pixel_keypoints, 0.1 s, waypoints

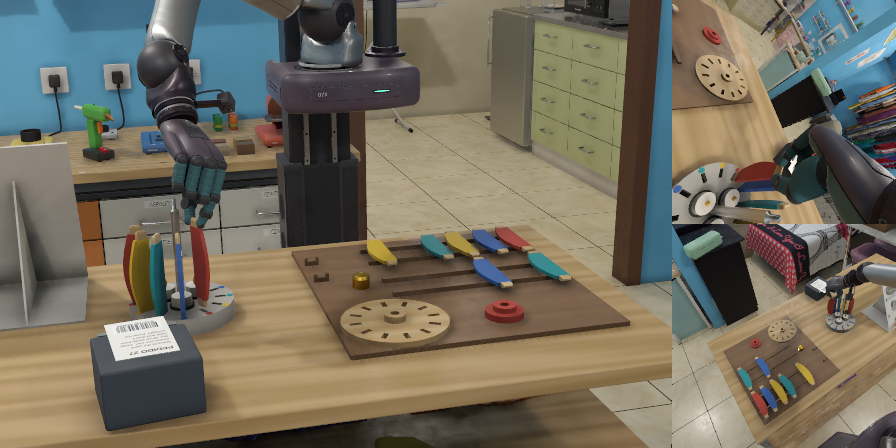R -197 -10 1343, -14 99 7, 66 15 -73, 4, tips 15 32 124, 16 59 126, 7 44 65, -10 42 58, -22 41 52. Base. Camera 561, -3 -95 -30

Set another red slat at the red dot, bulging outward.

R373363501358487499365490502t501507498i501493498m500500501r500499501l500500500 B500500500
